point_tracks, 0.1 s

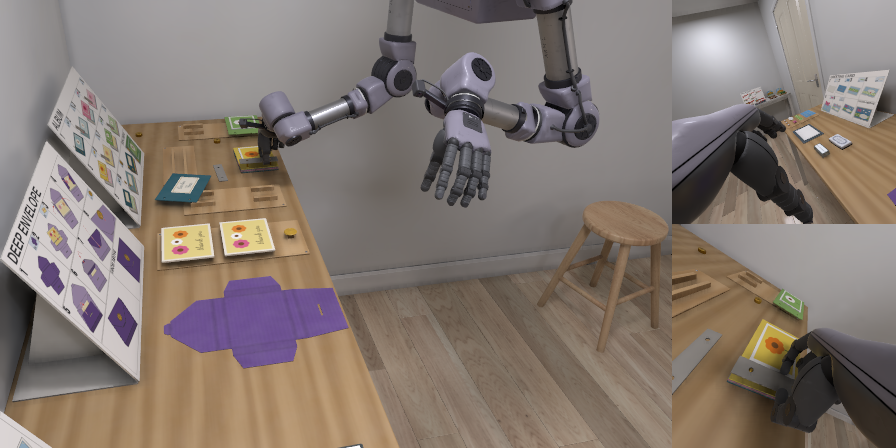R -199 -176 1731, -12 84 53, -13 -54 83, 10, tips 15 28 108, 22 61 109, 5 45 64, -12 42 58, -28 39 52. L 160 -56 1001, -35 93 13, -13 -18 97, 96, tips 15 12 123, 26 -105 124, 5 -106 125, -16 -106 122, -40 -102 103. Base. Camera 752, 3 -86 -50
0: (266.2, 119.2, 1.668)
1: (263.5, 161.9, 1.718)
2: (263.1, 156.9, 1.743)
3: (0.015, 0.028, 0.108)
4: (0.022, 0.061, 0.109)
5: (0.005, 0.045, 0.064)
6: (-0.012, 0.042, 0.058)
7: (-0.028, 0.039, 0.052)
10: (463.4, 117.4, 0.986)
11: (425.3, 184.0, 1.058)
12: (445.9, 193.2, 0.945)
13: (0.015, 0.012, 0.123)
14: (0.026, -0.105, 0.124)
15: (0.005, -0.106, 0.125)
16: (-0.016, -0.106, 0.122)
17: (-0.040, -0.102, 0.103)
base: (0.000, 0.000, 0.000)

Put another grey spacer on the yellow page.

0: (266.2, 119.9, 1.669)
1: (263.5, 161.7, 1.724)
2: (263.2, 158.4, 1.740)
3: (0.016, 0.031, 0.107)
4: (0.022, 0.056, 0.107)
6: (-0.011, 0.041, 0.058)
7: (-0.027, 0.038, 0.053)
